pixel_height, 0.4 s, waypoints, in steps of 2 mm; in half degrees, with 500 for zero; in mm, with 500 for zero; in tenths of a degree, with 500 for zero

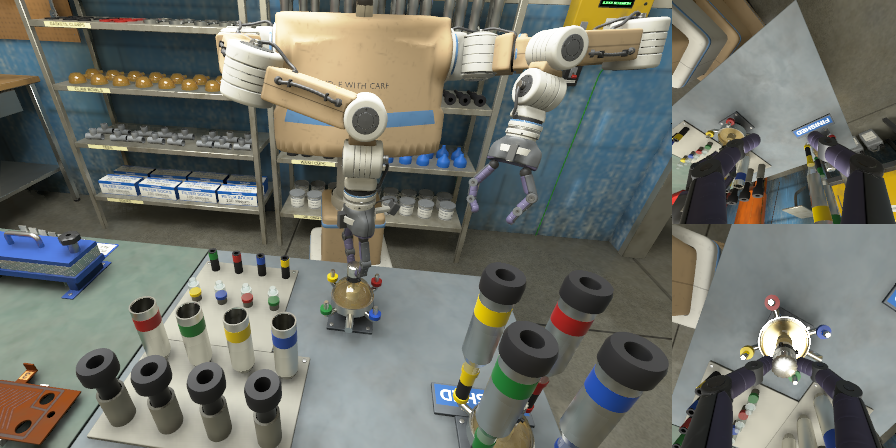R 52 470 582, 0 100 1, 33 0 -94, 23, tips 0 -20 145, 0 20 146. L 327 357 623, -21 94 -28, 79 0 -61, 54, tips 0 36 146, 0 -35 147. Base. Camera 1357, 1 54 84, 100 -3 0

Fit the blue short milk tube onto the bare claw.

R354264444500500500510t500495500i500505500 L492210500500500500501t500501500i500500500 B500500500
